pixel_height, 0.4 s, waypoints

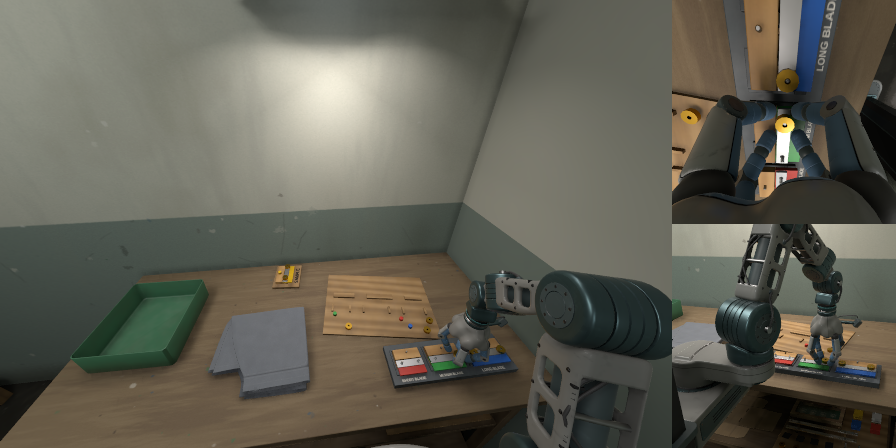R 386 715 391, 0 100 0, -58 0 -81, 34, tips 0 -27 158, 26 0 158, 0 27 157, -27 0 157. Base. Camera 772, 0 52 85, 100 0 0

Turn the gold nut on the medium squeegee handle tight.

R458352058500507500488t500507500i493500500m500495500r505500500 B500500500
